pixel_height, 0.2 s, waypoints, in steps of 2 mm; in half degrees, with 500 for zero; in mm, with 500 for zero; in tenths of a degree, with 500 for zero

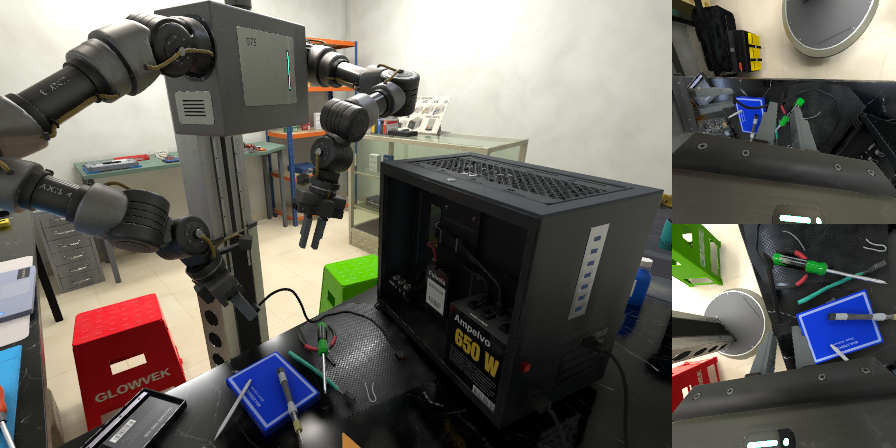R -193 419 609, 41 88 22, 55 -4 -83, 23. L -69 327 738, -28 95 -13, 86 31 40, 20. Base. Camera 1321, -1 36 93, 100 2 0

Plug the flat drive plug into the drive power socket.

R274287464518506471477 L308242497
